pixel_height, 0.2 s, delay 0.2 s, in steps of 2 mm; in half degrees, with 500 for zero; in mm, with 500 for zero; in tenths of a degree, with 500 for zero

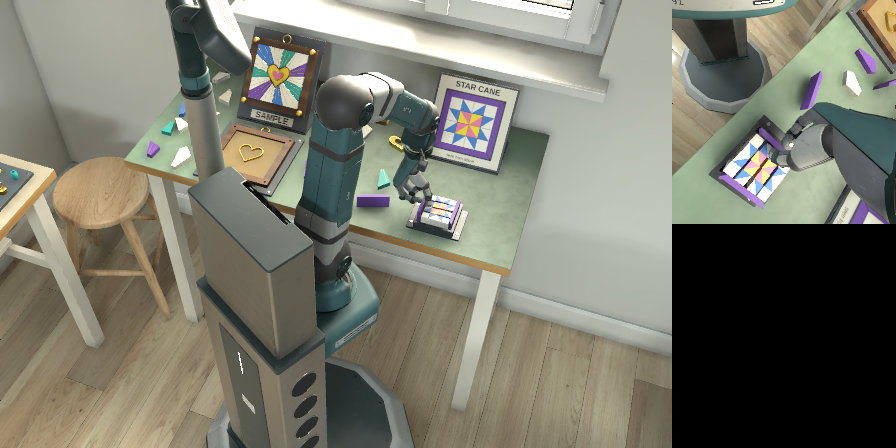R 204 1279 1194, 57 80 -21, -75 60 28, 0, tips 21 41 123, 18 58 108, 5 40 64. Base. Camera 2108, 0 75 66, 100 0 0

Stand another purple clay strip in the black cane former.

R425201414500500500501t504495500i500500499m500500501
